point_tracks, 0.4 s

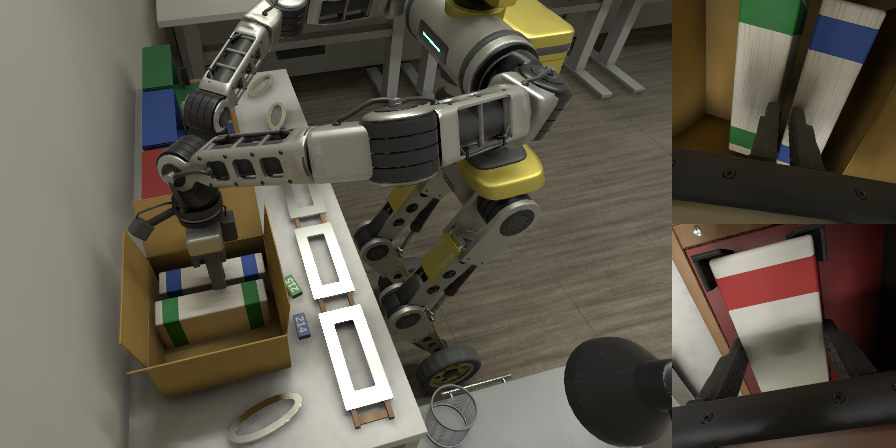R -235 -40 926, -11 69 71, -96 12 -26, 70. L -189 86 761, 5 80 59, -25 -56 79, 12. Base. Camera 711, 0 -68 -74
0: (209.9, 153.8, 0.840)
1: (238.1, 200.3, 0.938)
2: (190.7, 205.2, 0.914)
10: (200.7, 215.8, 0.690)
11: (216.7, 270.2, 0.774)
12: (217.9, 283.1, 0.749)
base: (0.000, 0.000, 0.000)

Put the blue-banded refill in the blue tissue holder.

0: (210.1, 154.4, 0.842)
1: (237.8, 200.8, 0.939)
2: (191.3, 205.6, 0.916)
10: (199.9, 208.2, 0.681)
11: (216.3, 262.8, 0.767)
12: (217.6, 276.0, 0.742)
